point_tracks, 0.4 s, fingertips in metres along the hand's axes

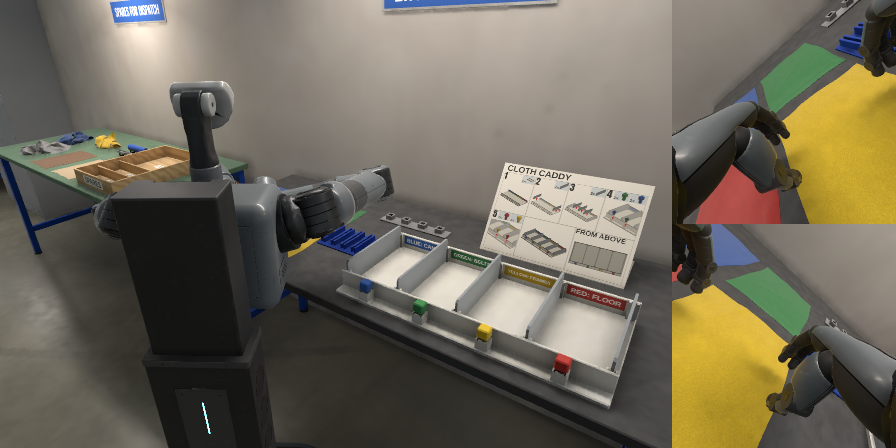R -161 33 1503, 3 91 42, 61 -35 71, 50, tips 17 14 123, 27 80 125, 6 80 125, -16 80 121. L -305 -16 1611, 4 90 42, -62 35 -70, 50, tips 17 -14 123, 27 -80 125, 6 -80 125, -16 -81 121. Base. Camera 728, -4 -90 -43
0: (285.0, 200.2, 1.452)
1: (280.8, 236.6, 1.478)
2: (294.7, 229.0, 1.527)
3 thumb: (0.017, 0.014, 0.123)
4 index: (0.027, 0.080, 0.125)
5 middle: (0.006, 0.080, 0.125)
6 ring: (-0.016, 0.080, 0.121)
10: (247.7, 188.0, 1.561)
11: (244.5, 222.0, 1.587)
12: (258.9, 215.4, 1.636)
13 thumb: (0.017, -0.014, 0.123)
14 index: (0.027, -0.080, 0.125)
15 middle: (0.006, -0.080, 0.125)
16 ring: (-0.016, -0.081, 0.121)
base: (0.000, 0.000, 0.000)

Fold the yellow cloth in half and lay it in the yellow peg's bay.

0: (285.9, 208.2, 1.463)
1: (281.7, 244.2, 1.489)
2: (295.5, 236.5, 1.539)
4 index: (0.027, 0.080, 0.124)
6 ring: (-0.016, 0.081, 0.121)
10: (248.6, 195.8, 1.572)
11: (245.4, 229.5, 1.599)
12: (259.8, 222.7, 1.648)
